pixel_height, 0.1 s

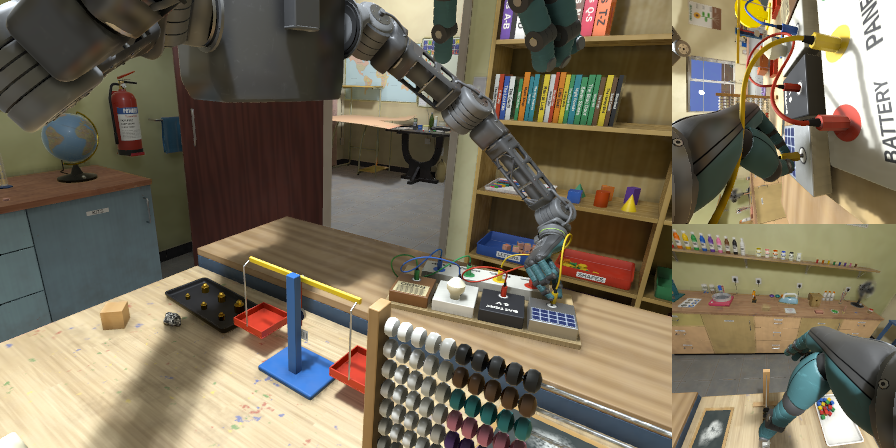R 129 -27 369, 39 89 22, 53 -1 -85, 96, tips 15 -12 123, 21 106 124, 4 106 125, -13 107 122. L 513 464 871, 24 70 -67, 93 4 37, 1, tips 15 -36 124, 16 -59 125, 7 -45 63, -10 -43 55. Base. Camera 539, 1 33 95, 100 -2 0

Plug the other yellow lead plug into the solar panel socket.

R495045565 L552294069500500500499t503484495i502516493m500500501r500500500 B500500500
